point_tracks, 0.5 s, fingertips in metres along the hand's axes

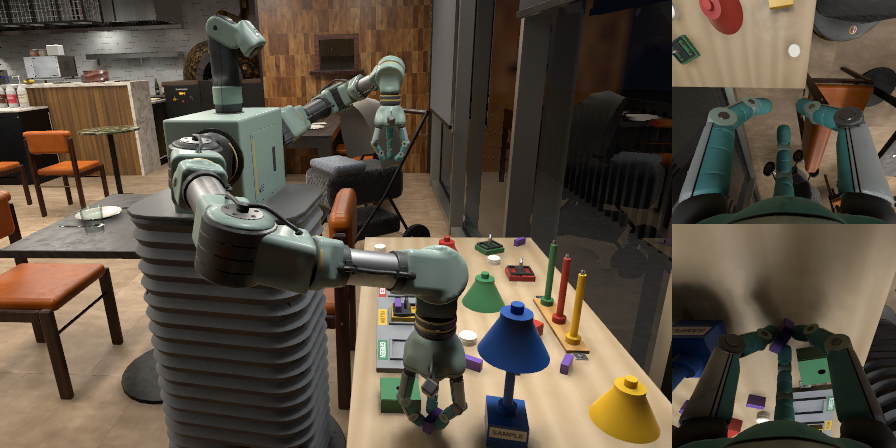R 149 296 743, 3 95 32, -71 -20 67, 18, tips 0 -16 148, 15 10 148, -15 10 147. L 161 -204 1429, 3 95 32, -90 16 -41, 33, tips 0 24 147, 21 -12 147, -21 -12 147. Base. Camera 559, -3 -95 -32
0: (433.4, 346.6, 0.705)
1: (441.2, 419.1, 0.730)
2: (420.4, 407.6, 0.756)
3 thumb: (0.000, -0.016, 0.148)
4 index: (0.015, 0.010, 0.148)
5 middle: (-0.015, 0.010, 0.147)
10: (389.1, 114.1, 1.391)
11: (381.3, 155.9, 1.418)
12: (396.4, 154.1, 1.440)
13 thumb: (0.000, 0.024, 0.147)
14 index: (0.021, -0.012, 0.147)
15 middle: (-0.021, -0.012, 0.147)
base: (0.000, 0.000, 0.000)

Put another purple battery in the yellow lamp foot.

0: (404.5, 282.9, 0.779)
1: (410.2, 348.3, 0.811)
2: (397.7, 344.6, 0.823)
3 thumb: (0.000, -0.006, 0.144)
4 index: (0.012, 0.003, 0.145)
5 middle: (-0.011, 0.004, 0.145)
10: (388.9, 114.0, 1.391)
11: (381.1, 155.9, 1.418)
12: (396.2, 154.0, 1.440)
13 thumb: (0.000, 0.025, 0.147)
